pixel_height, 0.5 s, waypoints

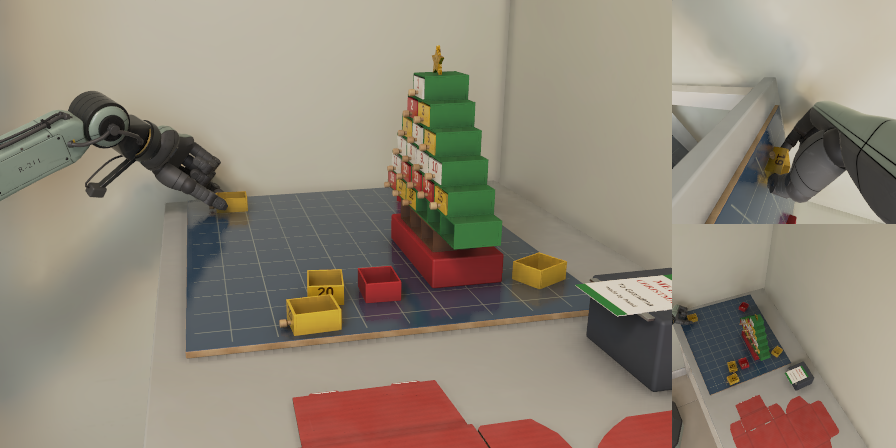R -212 332 1174, 75 65 12, -15 0 99, 23, tips 19 26 148, 20 84 150, 8 51 86, -13 48 76. Base. Camera 363, 0 31 95, 100 1 0

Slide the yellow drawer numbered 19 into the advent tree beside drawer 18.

R226179070499501500486t501510498i501490498m500500493r500501494 B500500500
